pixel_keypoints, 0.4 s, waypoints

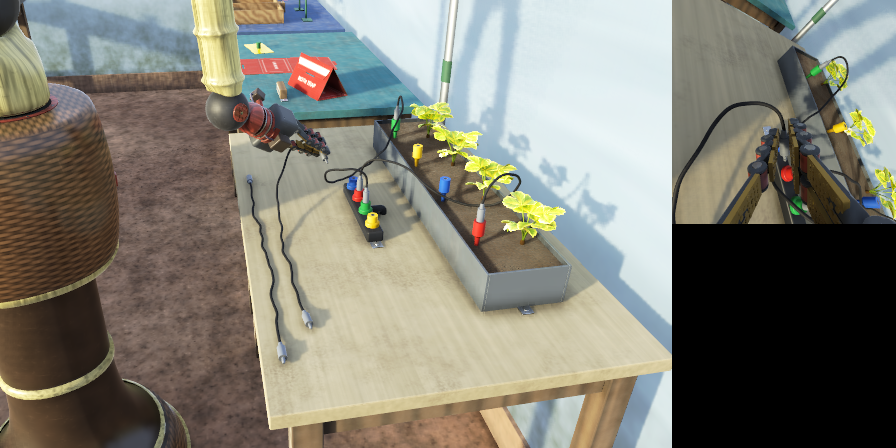R -43 -172 1367, 58 16 80, 73 -53 -43, 12. Base. Camera 670, 2 -87 -50

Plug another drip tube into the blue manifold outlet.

R448380510487389501493386500 B500500500
